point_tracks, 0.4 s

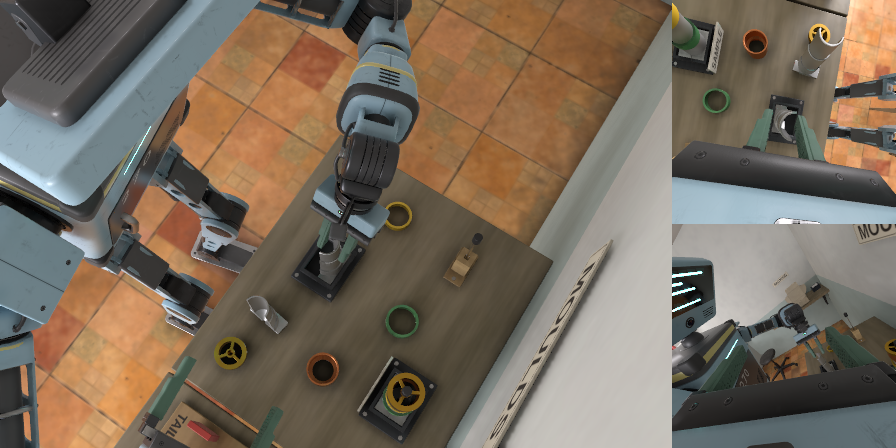R -122 195 808, 45 -82 34, 79 55 27, 110. L -3 38 1156, -25 62 74, -82 -55 18, 32. Camera 1268, -1 -32 -95
0: (174.3, 490.9, 0.767)
1: (181.7, 364.0, 0.790)
2: (275.5, 418.4, 0.825)
10: (352.7, 198.9, 1.067)
11: (320.4, 237.1, 1.161)
12: (346.2, 254.6, 1.152)

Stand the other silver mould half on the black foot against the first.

0: (174.2, 491.2, 0.767)
1: (181.6, 364.4, 0.790)
2: (275.4, 418.7, 0.825)
10: (311.5, 225.2, 1.023)
11: (273.2, 251.1, 1.126)
12: (318.3, 286.0, 1.108)
